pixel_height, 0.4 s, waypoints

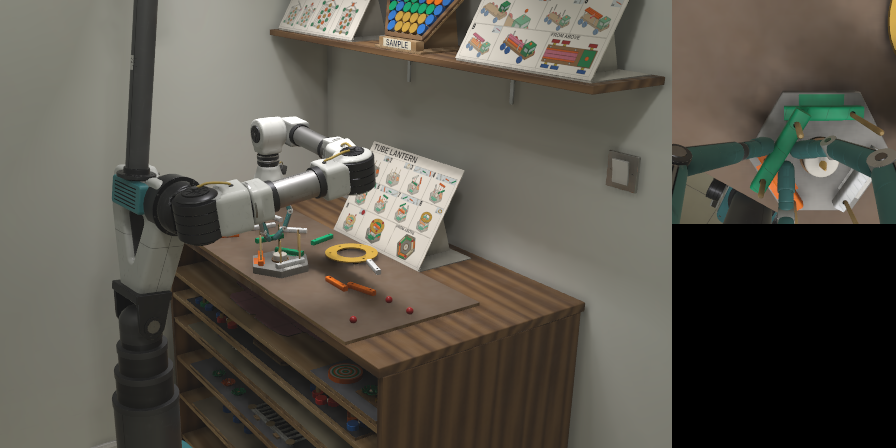R -181 779 2228, 0 100 0, 58 0 -81, 14, tips 0 -16 199, 9 8 198, -9 8 199. Base. Camera 863, 0 32 95, 100 0 0

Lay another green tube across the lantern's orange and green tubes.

R270244058500500500486t500506498i497496499m502496498 B500500500
